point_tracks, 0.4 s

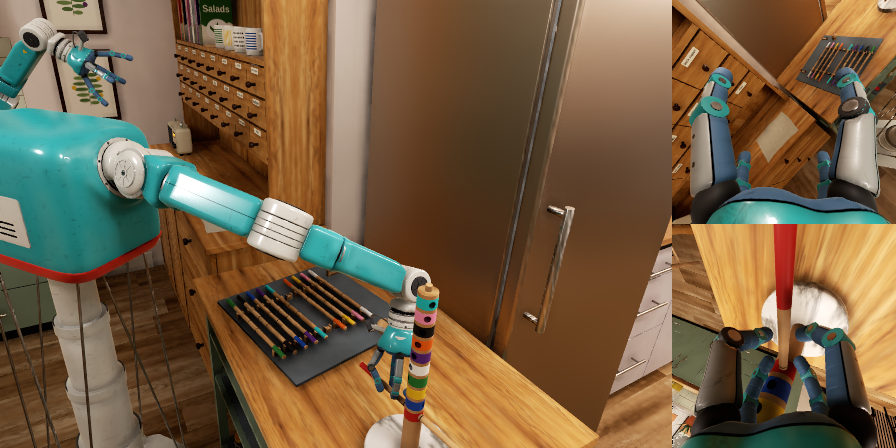R 116 330 923, -13 99 2, 99 13 -6, 38, tips 0 -25 123, 26 0 123, 0 26 123, -25 0 123. L -621 -407 1301, 82 47 33, 22 27 -94, 126, tips 0 73 123, 73 0 123, 0 -73 123, -73 0 123. Base. Camera 1628, 2 -91 -41
0: (400.8, 328.4, 0.921)
1: (378.4, 385.1, 0.925)
2: (407.0, 389.6, 0.921)
3: (0.000, -0.025, 0.123)
4: (0.026, 0.000, 0.123)
5: (0.000, 0.026, 0.123)
6: (-0.025, 0.000, 0.123)
10: (73.0, 54.3, 1.262)
11: (109.4, 78.8, 1.233)
12: (121.2, 80.0, 1.370)
13: (0.000, 0.073, 0.123)
14: (0.073, 0.000, 0.123)
15: (0.000, -0.073, 0.123)
16: (-0.073, 0.000, 0.123)
base: (0.000, 0.000, 0.000)

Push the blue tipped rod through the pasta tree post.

0: (401.2, 326.9, 0.921)
1: (379.2, 383.7, 0.925)
2: (407.1, 388.1, 0.921)
3: (0.000, -0.024, 0.123)
4: (0.025, 0.000, 0.123)
5: (0.000, 0.024, 0.123)
6: (-0.024, 0.000, 0.123)
